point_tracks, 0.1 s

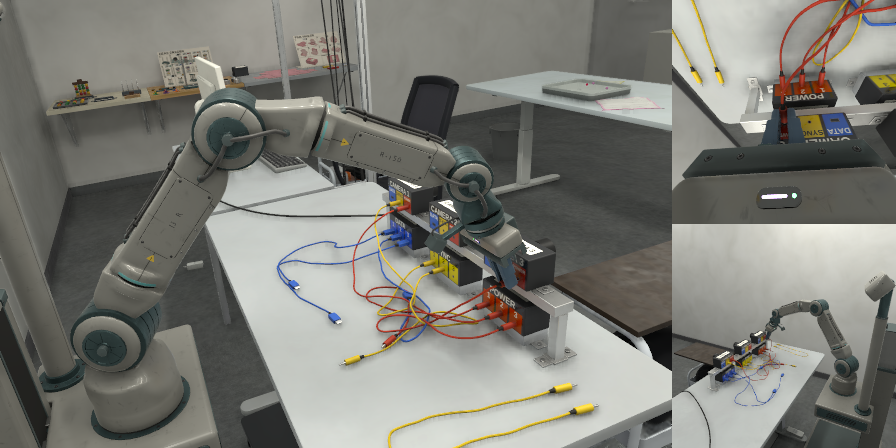R 294 93 899, 44 76 48, -37 -34 87, 9. Base. Camera 609, -9 -91 -40
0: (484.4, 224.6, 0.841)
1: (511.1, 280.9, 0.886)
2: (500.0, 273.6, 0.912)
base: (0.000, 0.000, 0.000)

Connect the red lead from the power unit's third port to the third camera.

0: (487.5, 223.3, 0.842)
1: (512.3, 278.5, 0.891)
2: (504.5, 273.4, 0.909)
